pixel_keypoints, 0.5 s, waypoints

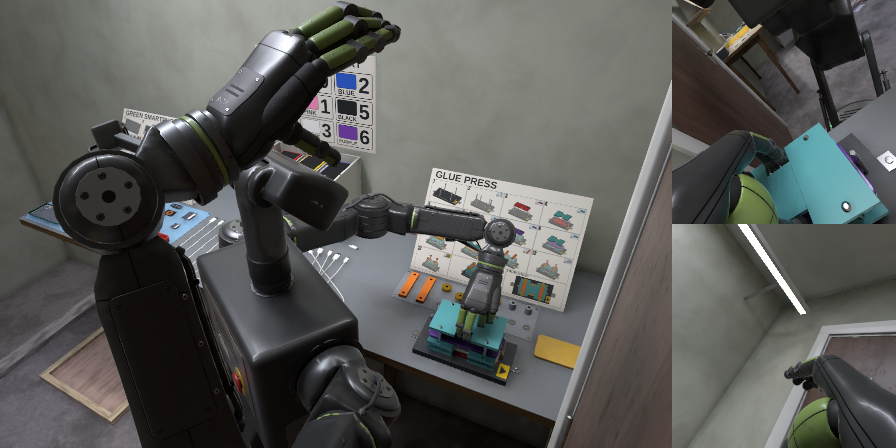R 11 -117 443, 74 -2 68, 28 -90 -33, 96, tips 15 -12 123, 21 106 124, 4 106 125, -13 107 122, -28 104 102. L 305 232 1122, 2 83 55, 48 -49 73, 51, tips 15 -12 124, 24 -78 126, 7 -78 125, -10 -42 58, -21 -41 53. Base. Camera 920, -4 -83 -55

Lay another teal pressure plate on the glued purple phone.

R397267499494397499532209501t500500500 L636599511633647504626669516t500489500i500507499m499507499r500500500l501500500 B499500500
